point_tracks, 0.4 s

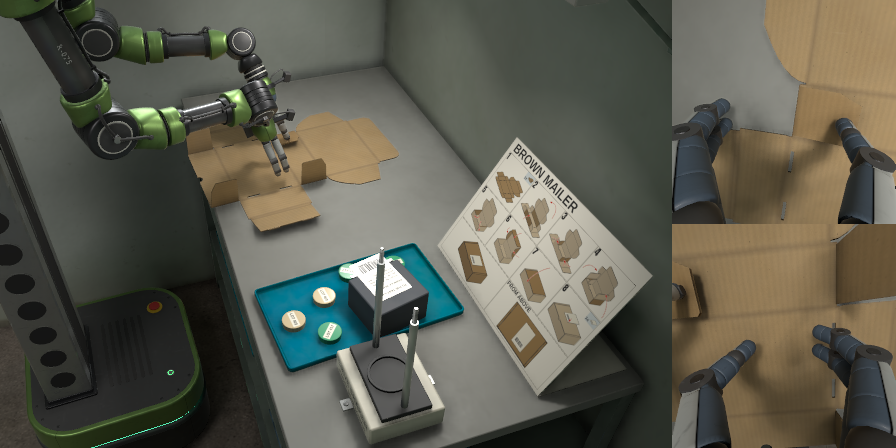R -153 -162 1667, 23 68 69, 39 59 -71, 63, tips 0 -41 146, 12 39 147, -12 39 147. L -165 -287 1811, 23 56 79, 43 67 -60, 117, tips 0 68 146, 12 -66 147, -12 -66 147. Base. Camera 1814, 0 -75 -66
0: (260.5, 122.3, 1.584)
1: (269.7, 151.2, 1.696)
2: (280.3, 168.1, 1.638)
3: (0.000, -0.041, 0.146)
4: (0.012, 0.039, 0.147)
5: (-0.012, 0.039, 0.147)
10: (261.7, 87.7, 1.716)
11: (284.9, 133.9, 1.770)
12: (266.5, 105.3, 1.853)
13: (0.000, 0.068, 0.146)
14: (0.012, -0.066, 0.147)
15: (-0.012, -0.066, 0.147)
base: (0.000, 0.000, 0.000)

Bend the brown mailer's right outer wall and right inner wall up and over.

0: (265.2, 144.6, 1.483)
1: (270.5, 166.9, 1.618)
2: (290.7, 200.3, 1.514)
3: (0.000, -0.075, 0.145)
4: (0.012, 0.071, 0.147)
5: (-0.012, 0.070, 0.147)
10: (249.2, 81.5, 1.681)
11: (271.7, 126.4, 1.742)
12: (256.3, 101.7, 1.811)
13: (0.000, 0.059, 0.145)
14: (0.012, -0.055, 0.147)
15: (-0.012, -0.055, 0.147)
base: (0.000, 0.000, 0.001)
